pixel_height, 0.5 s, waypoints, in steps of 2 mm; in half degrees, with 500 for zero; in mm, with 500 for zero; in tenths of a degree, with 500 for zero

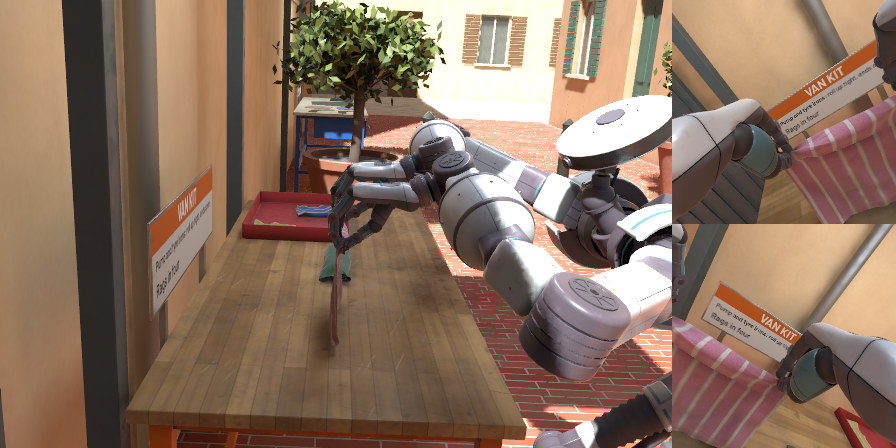R 37 377 1523, -48 88 5, -87 -48 8, 0, tips 22 52 151, 30 68 154, 6 68 153. L 33 375 1292, -48 87 0, 87 48 0, 0, tips 22 -50 152, 31 -70 155, 6 -67 154. Base. Camera 1459, 1 26 97, 100 -4 0

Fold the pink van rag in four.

R341215538500500499501t501511496i499491497m500499500 L341241540500500499500t501487496i499511496m501503499 B500499500
